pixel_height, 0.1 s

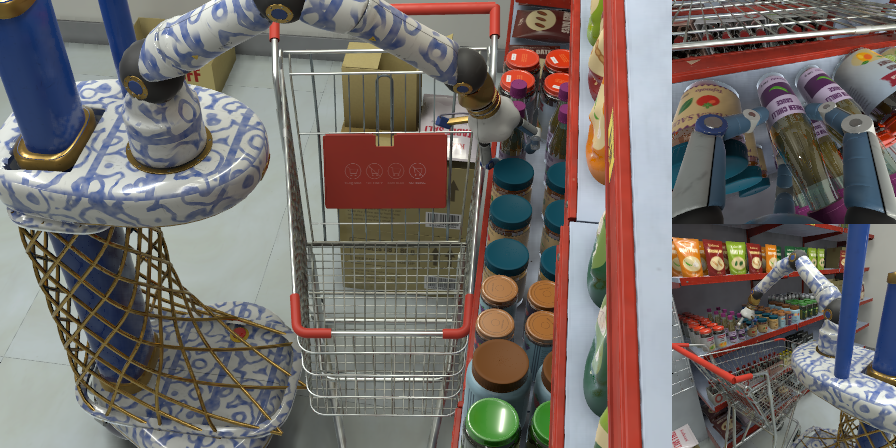R 264 1142 1325, 41 88 23, 60 -45 66, 46, tips 0 -28 145, 30 18 147, -26 16 146. Base. Camera 1593, -4 70 71, 100 5 0

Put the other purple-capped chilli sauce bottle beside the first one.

R511150449500500500502t500499500i501500500m499500500 B500500500
